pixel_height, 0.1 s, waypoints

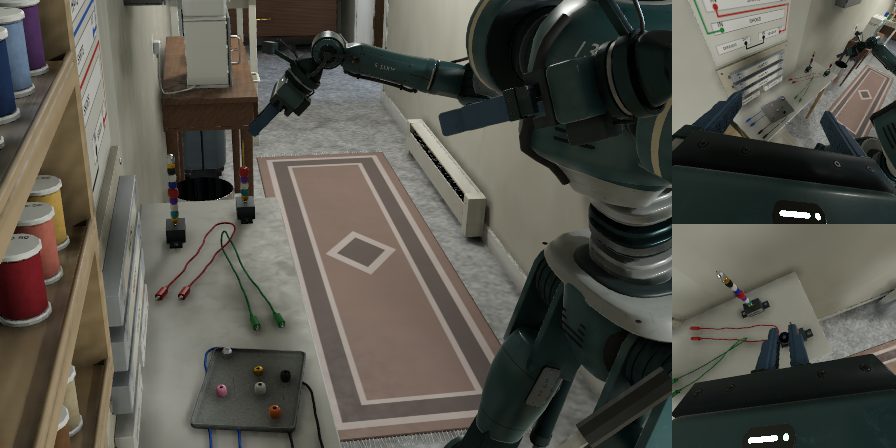R -149 527 1538, -67 74 0, 1 1 100, 14. L 148 233 731, -68 43 60, 69 9 72, 110. Base. Camera 719, 1 43 90, 100 -2 0

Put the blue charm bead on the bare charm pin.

R255124193500502500496 L492112485 B500500500
